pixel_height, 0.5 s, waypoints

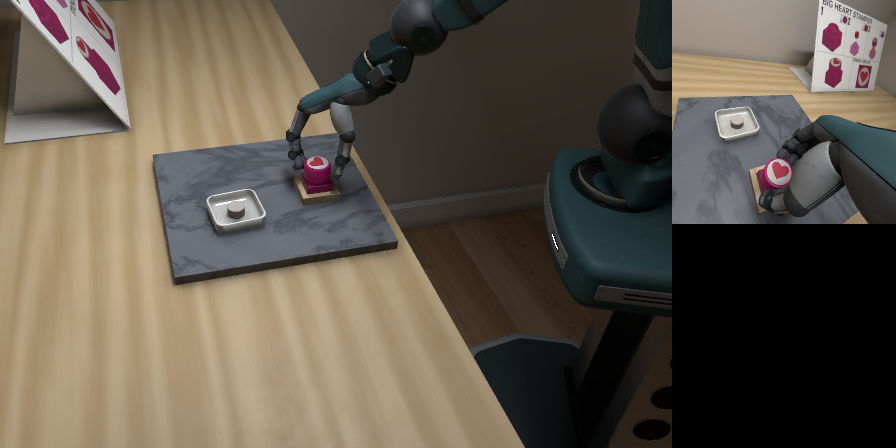R 4 564 816, -8 92 -37, -87 12 48, 44, tips 15 17 125, 21 76 126, 4 76 125. Camera 628, 3 64 77, 100 -5 0

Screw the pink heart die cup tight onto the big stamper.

R317164065557405490501t500500500i500501499m500500500
